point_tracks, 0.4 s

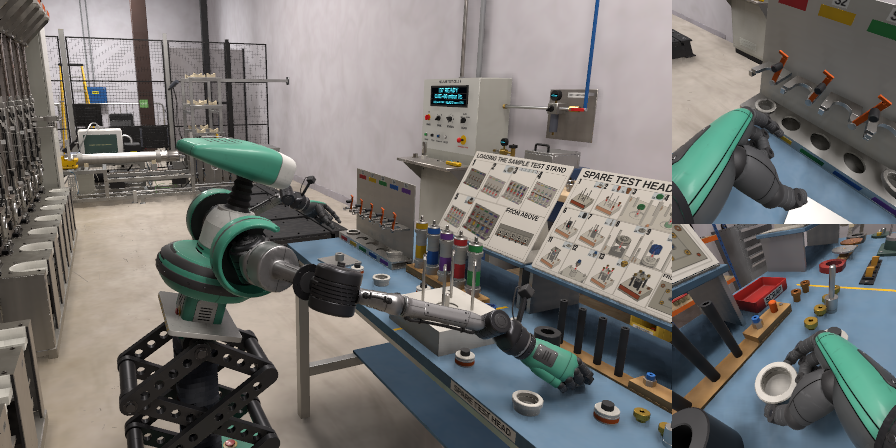R 502 319 1100, 58 55 61, 62 19 -76, 33, tips 15 12 125, 15 76 125, 6 43 69, -10 40 61, -21 40 55. L -3 -3 1971, 70 71 -3, -27 23 -93, 52, tips 15 -1 124, 15 -92 125, 6 -44 74, -10 -40 66, -21 -39 60. Base. Camera 1407, 0 -97 -25
0: (553.7, 351.1, 1.027)
1: (560.1, 368.5, 1.120)
2: (584.1, 378.7, 1.080)
3: (0.015, 0.012, 0.125)
4: (0.015, 0.076, 0.125)
5: (0.006, 0.043, 0.069)
6: (-0.010, 0.040, 0.061)
7: (-0.021, 0.040, 0.055)
10: (312.0, 199.9, 1.975)
11: (331.6, 224.5, 1.938)
12: (336.8, 220.2, 2.005)
13: (0.015, -0.001, 0.124)
14: (0.015, -0.092, 0.125)
15: (0.006, -0.044, 0.074)
16: (-0.010, -0.040, 0.066)
17: (-0.021, -0.039, 0.060)
base: (0.000, 0.000, 0.000)

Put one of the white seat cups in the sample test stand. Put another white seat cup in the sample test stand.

0: (557.1, 309.2, 1.006)
1: (567.9, 331.9, 1.092)
2: (585.2, 338.4, 1.063)
3: (0.016, 0.030, 0.123)
4: (0.017, 0.060, 0.122)
5: (0.006, 0.043, 0.064)
6: (-0.010, 0.041, 0.057)
7: (-0.021, 0.041, 0.052)
10: (312.0, 199.9, 1.975)
11: (331.5, 224.5, 1.938)
12: (336.7, 220.1, 2.005)
